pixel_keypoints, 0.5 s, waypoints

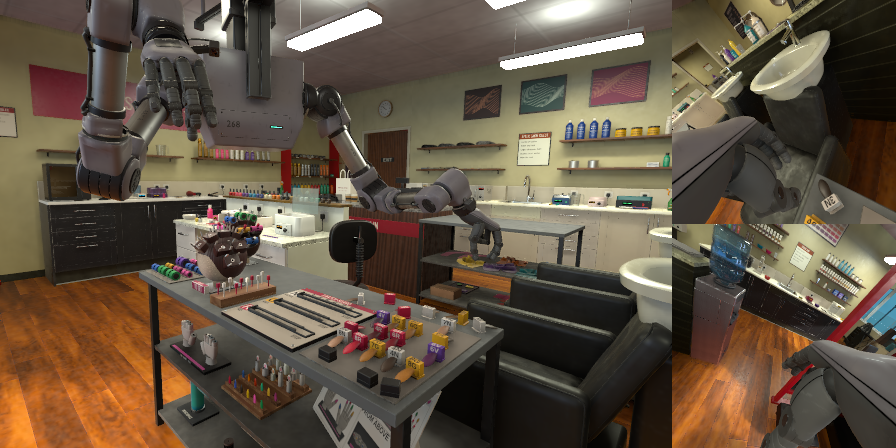R -203 -142 527, 12 98 12, 48 5 -88, 96, tips 15 -12 123, 26 105 124, 5 106 125, -16 106 122, -40 102 103. L 416 88 1012, -2 99 12, -98 1 -20, 33, tips 15 -23 125, 23 -71 125, 5 -71 125, -11 -40 66, -27 -38 60. Base. Camera 431, 1 -99 -13

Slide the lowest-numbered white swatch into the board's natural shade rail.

R347226500 L645572522634634523649632521t500498500i500500500m500501501r500500500l500500500 B500500500
